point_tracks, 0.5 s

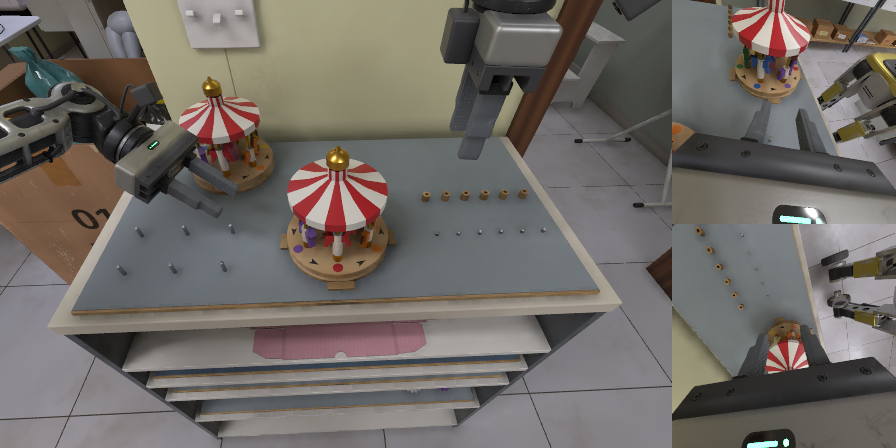R 141 -99 357, 0 67 74, -7 74 -67, 44. L -166 -38 478, 83 52 20, -29 71 -64, 36. Base. Head -2 48. Camera 433, 0 -67 -74
0: (508.8, 3.0, 0.267)
1: (459.6, 116.4, 0.378)
2: (470.8, 149.5, 0.335)
10: (142.3, 149.9, 0.454)
11: (210.1, 210.1, 0.460)
12: (230.0, 184.7, 0.495)
base: (0.000, 0.000, 0.000)
head: (-0.027, 0.838)

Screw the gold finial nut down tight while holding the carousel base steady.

0: (527.8, 2.4, 0.265)
1: (473.2, 117.0, 0.375)
2: (486.3, 150.3, 0.333)
10: (142.8, 150.2, 0.454)
11: (210.4, 210.4, 0.460)
12: (230.4, 185.0, 0.496)
head: (-0.029, 0.838)
